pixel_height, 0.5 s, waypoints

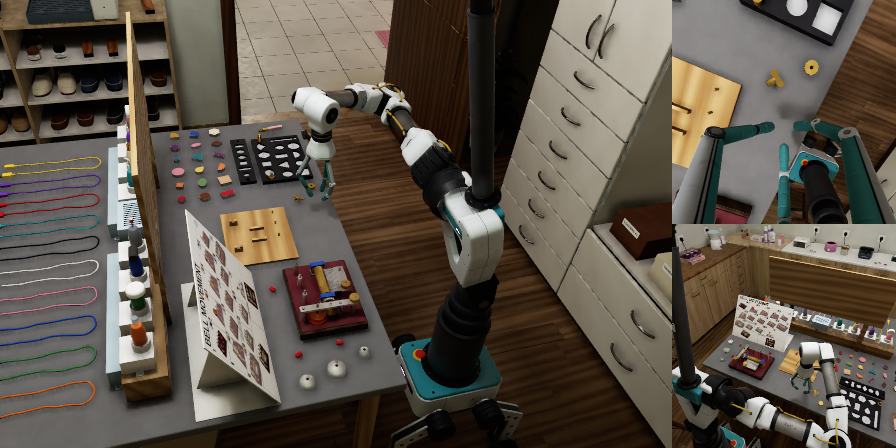R 13 1155 1420, 0 100 -1, 99 0 14, 33, tips 0 -23 200, 20 11 200, -20 12 199. Base. Camera 1228, 4 67 74, 100 -6 0

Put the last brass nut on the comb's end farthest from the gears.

R311178043501466500501t500500500i500500500m500500500 B500500500
